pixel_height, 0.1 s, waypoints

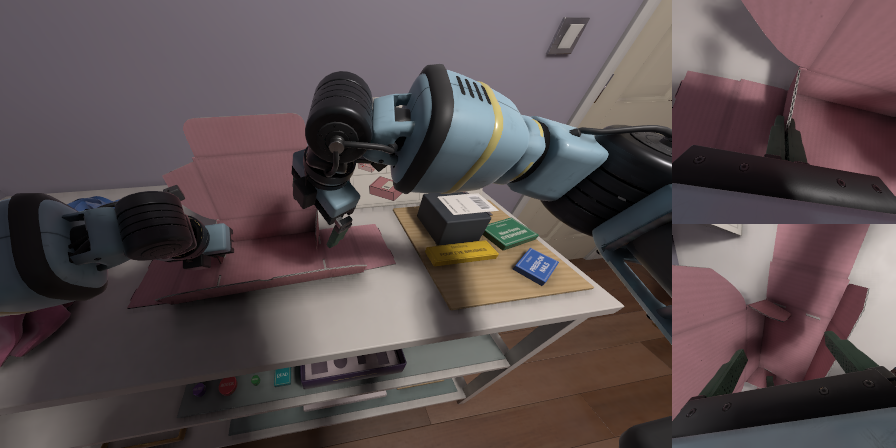R -39 260 332, -21 92 34, 57 40 -72, 108. L -258 361 336, -12 83 55, 98 0 21, 2. Base. Head -9 40. Camera 394, 0 64 77, 100 0 0

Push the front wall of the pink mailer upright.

R324230128490557505502 L220256014496501499498 B500499500 E501500
